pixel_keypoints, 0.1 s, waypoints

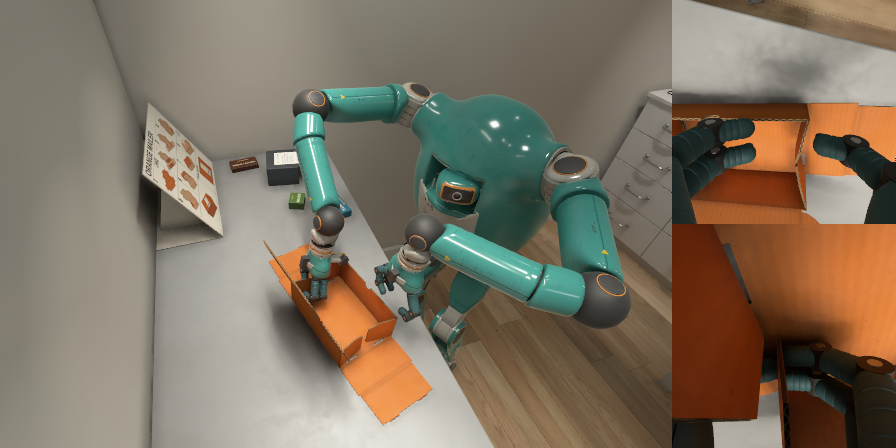R -73 189 1018, -24 84 49, 41 55 -73, 0, tips 0 -12 127, 12 5 126, -12 3 129. L 131 178 882, -14 69 71, 46 68 -57, 45, tips 0 32 130, 12 -31 131, -12 -30 130. Base. Camera 831, 2 -74 -68

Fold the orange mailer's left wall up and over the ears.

R480559516470606516473614516t500511495i500491499m500493497 L574627385559691399548642409t500500499i500499500m500501500 B501500500
